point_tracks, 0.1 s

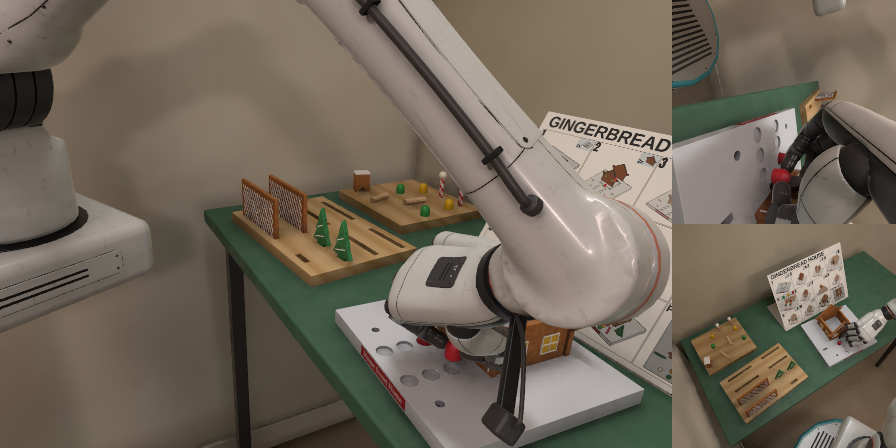R 141 144 605, 36 54 76, -78 -27 56, 4, tips 24 47 154, 26 82 157, 9 62 99, -14 58 88, -30 57 79. Base. Camera 1181, 3 -93 -37
0: (433.1, 302.0, 0.514)
1: (464.6, 349.4, 0.599)
2: (445.9, 341.2, 0.612)
3: (0.024, 0.047, 0.154)
4: (0.026, 0.082, 0.157)
5: (0.009, 0.062, 0.099)
6: (-0.014, 0.058, 0.088)
7: (-0.030, 0.057, 0.079)
base: (0.000, 0.000, 0.000)

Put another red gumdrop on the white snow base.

0: (431.8, 309.7, 0.518)
1: (462.5, 355.2, 0.603)
2: (446.8, 348.4, 0.614)
3: (0.024, 0.050, 0.153)
4: (0.025, 0.080, 0.156)
6: (-0.014, 0.058, 0.087)
